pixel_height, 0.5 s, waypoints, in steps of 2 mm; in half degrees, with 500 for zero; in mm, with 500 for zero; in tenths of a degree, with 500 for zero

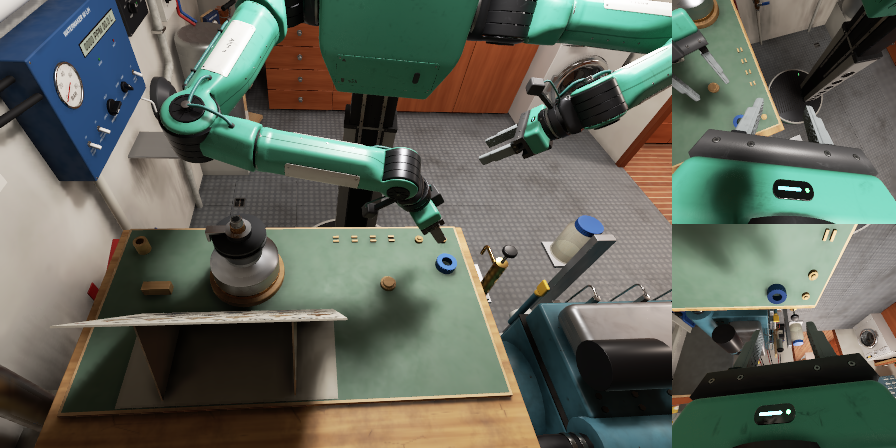R 247 602 523, 52 83 17, -29 -1 96, 64. L 367 489 650, -58 76 29, 45 -1 89, 59. Base. Camera 1685, 4 76 65, 100 -6 0

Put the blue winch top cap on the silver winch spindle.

R448251488499498503500 L488149598 B500500500
